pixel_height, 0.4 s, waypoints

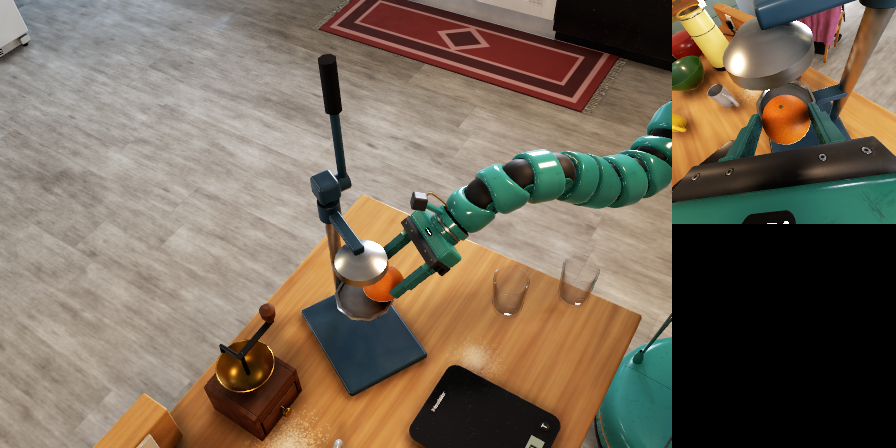R 6 936 704, -78 54 -31, -37 -1 93, 64. Camera 1142, -7 75 66, 100 9 0

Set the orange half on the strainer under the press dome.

R372280205499499500495
